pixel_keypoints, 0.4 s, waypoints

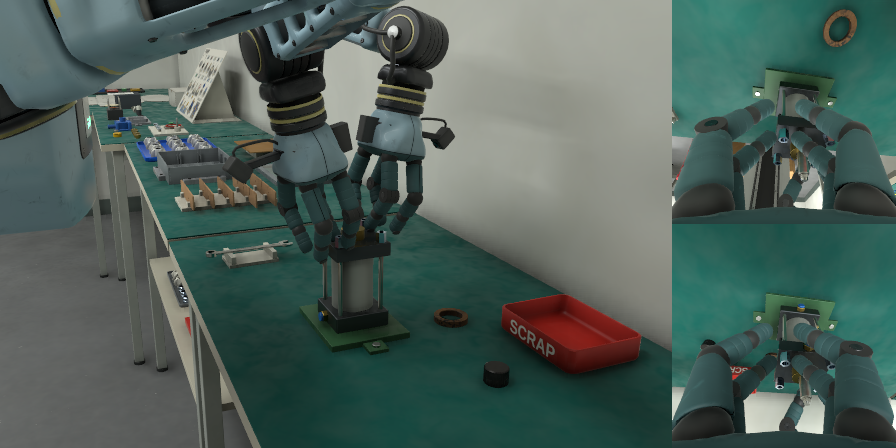R -11 18 738, 20 90 39, -49 -25 83, 18, tips 18 -18 131, 19 17 131, -19 16 131, -19 -15 131. L 51 -8 821, -19 97 18, 49 25 -83, 18, tips 18 18 131, 19 -17 130, -19 -15 131, -19 15 131. Base. Camera 359, -1 -96 -29

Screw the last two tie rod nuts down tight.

R503378467522526509484526465i500501500m500501500r500498500 L525344528543485531509486492t500500500i500499501m500499500r500501500 B500500500
